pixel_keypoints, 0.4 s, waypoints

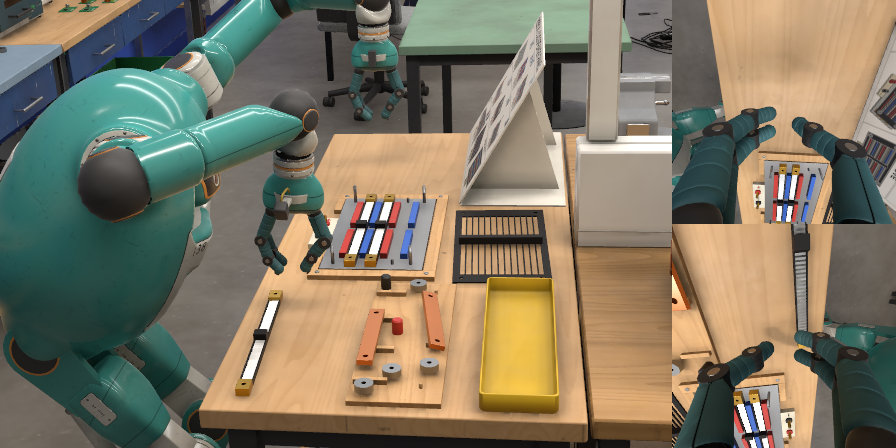R -65 57 1687, -2 91 42, -99 -8 13, 22, tips 0 -20 145, 12 20 147, -12 19 146. L 81 -222 2212, 5 92 39, 99 1 -15, 17, tips 0 17 146, 12 -16 147, -12 -17 147. Base. Camera 779, -6 -92 -39

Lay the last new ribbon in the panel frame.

R418496449434612449405609449t500501500i500499499m500500500 L537243500547331500531332500i500500500m500500500 B500500500
